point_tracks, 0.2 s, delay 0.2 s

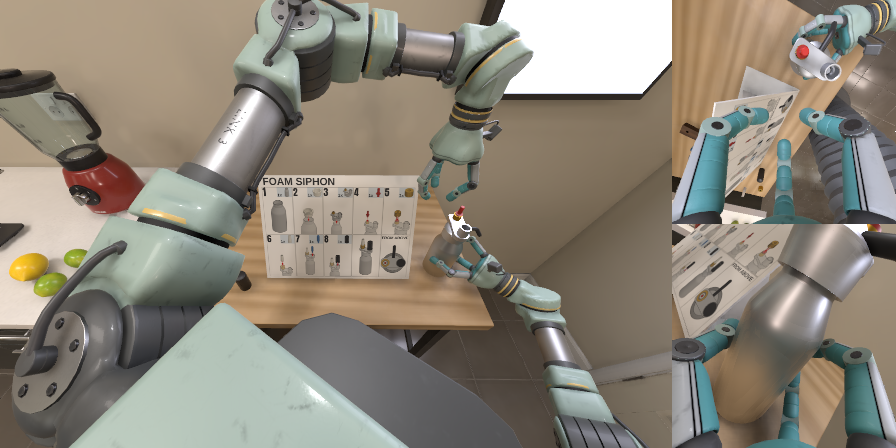R 317 70 653, -71 -52 47, 70 -52 49, 66, tips 0 -60 147, 19 25 143, -20 25 143. L 228 -76 502, 1 67 74, 81 43 -40, 42, tips 0 29 147, 25 -14 146, -25 -14 147. Base. Head 33 47. Camera 1424, 0 -68 -73
0: (486.4, 272.6, 0.597)
1: (436.9, 255.6, 0.631)
2: (450.5, 238.7, 0.674)
3: (0.000, -0.060, 0.147)
4: (0.019, 0.025, 0.143)
5: (-0.020, 0.025, 0.143)
10: (458.4, 137.9, 0.413)
11: (450.8, 194.3, 0.490)
12: (423.6, 184.1, 0.514)
13: (0.000, 0.029, 0.147)
14: (0.025, -0.014, 0.146)
15: (-0.025, -0.014, 0.147)
base: (0.000, 0.000, 0.000)
head: (0.571, 0.820)

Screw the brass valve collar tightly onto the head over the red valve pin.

0: (485.4, 273.1, 0.599)
1: (437.3, 254.7, 0.638)
2: (448.5, 240.8, 0.673)
3: (0.000, -0.047, 0.147)
4: (0.019, 0.018, 0.142)
5: (-0.021, 0.017, 0.143)
10: (383.3, 151.9, 0.416)
11: (389.0, 200.6, 0.504)
12: (361.4, 200.3, 0.505)
13: (0.000, 0.029, 0.146)
15: (-0.025, -0.015, 0.147)
